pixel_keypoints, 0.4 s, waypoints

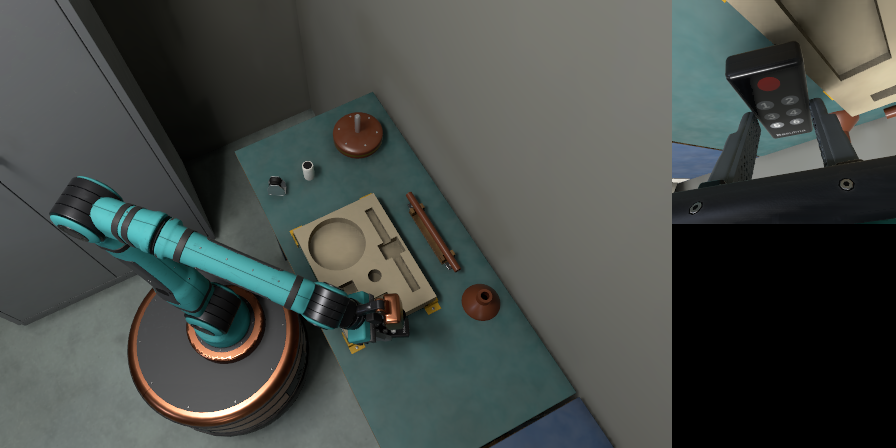R 117 247 1281, 62 34 71, -2 -90 44, 44. Camera 2209, -5 -43 -90

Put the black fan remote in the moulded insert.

R512630505543648515535618510
